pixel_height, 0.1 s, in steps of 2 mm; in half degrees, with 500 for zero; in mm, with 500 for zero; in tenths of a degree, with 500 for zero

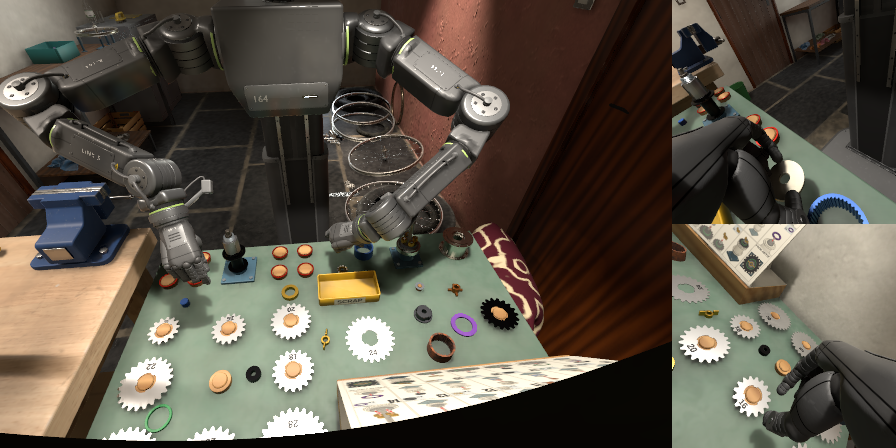R -257 473 387, 12 99 4, 37 -1 -93, 10, tips 13 23 105, 13 55 105, 5 37 62, -9 34 55, -18 33 50. L 22 555 553, 8 94 33, 98 0 -22, 20, tips 14 -16 91, 14 -60 91, 5 -37 56, -8 -35 50, -18 -34 45. Base. Camera 1404, 0 66 75, 100 0 0

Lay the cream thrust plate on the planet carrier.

R205273466500500500501t500500500i500500500m500500499r500500499l501500499 L353234439500477500496t500498499i500504499m500500501r500500500l500500500 B500500500
